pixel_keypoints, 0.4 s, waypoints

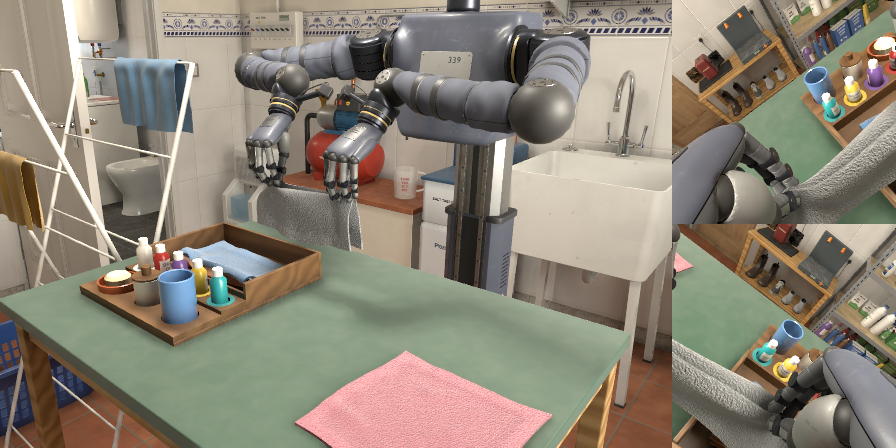R -124 -94 1194, 9 96 25, -57 25 -78, 0, tips 16 40 124, 21 54 126, 4 56 126, -12 50 119, -28 49 110. L 6 -59 1087, -8 92 38, 72 -21 66, 1, tips 17 -40 124, 21 -56 127, 5 -55 126, -13 -47 122, -28 -49 109. Base. Camera 507, -1 -95 -32

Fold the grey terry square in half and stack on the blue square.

R412343530423424530417427530t504533481i498477489m501488494r500500500l500500500 L481355535481444531475446535t503465481i498524489m499511494r500500500l500500500 B500500500
